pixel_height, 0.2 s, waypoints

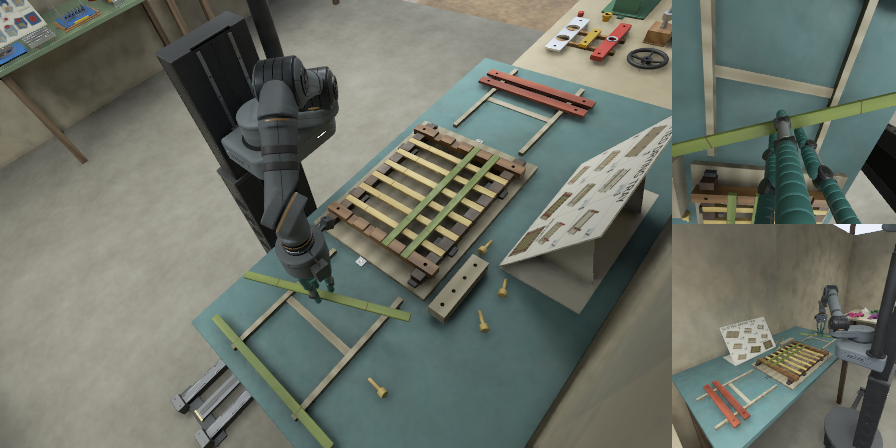R -186 803 432, 1 100 -1, -99 0 -16, 30. Base. Camera 869, -15 78 61, 98 18 0

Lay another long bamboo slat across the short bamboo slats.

R333273065502482500490 B500500500
